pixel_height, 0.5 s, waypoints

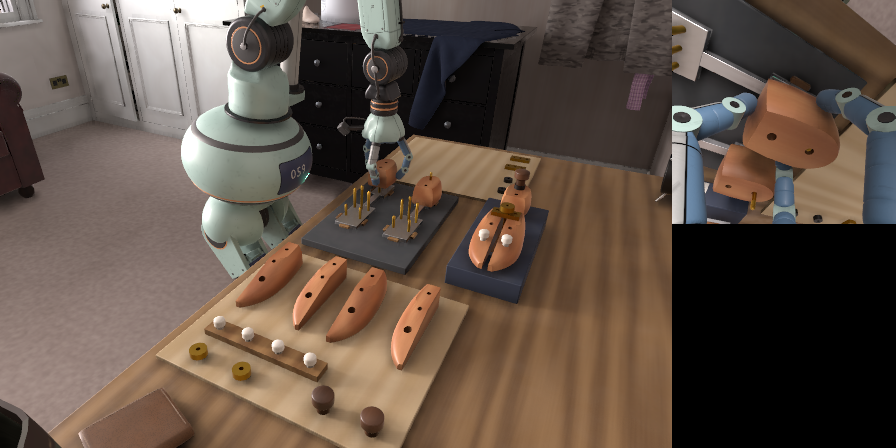R 108 468 1062, 2 100 2, 48 -3 87, 58, tips 0 -34 146, 34 20 147, -33 20 146. Base. Camera 538, 0 49 87, 100 0 0

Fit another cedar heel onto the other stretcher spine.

R381181050500500500485t500505499i483496495m517496495
